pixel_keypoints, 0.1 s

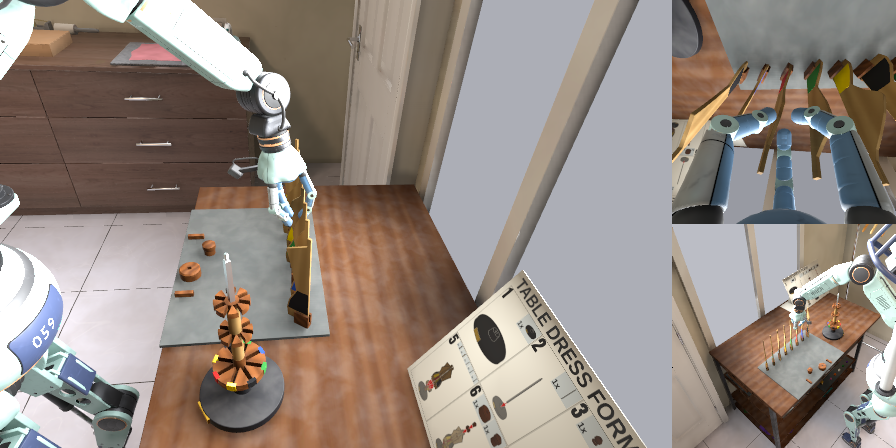R -90 -20 863, 15 84 51, 45 -52 72, 21, tips 0 -19 147, 15 9 147, -16 9 146. Base. Camera 717, 7 -79 -61

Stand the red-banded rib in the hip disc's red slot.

R451415498458502495469485501i500500500m499500500
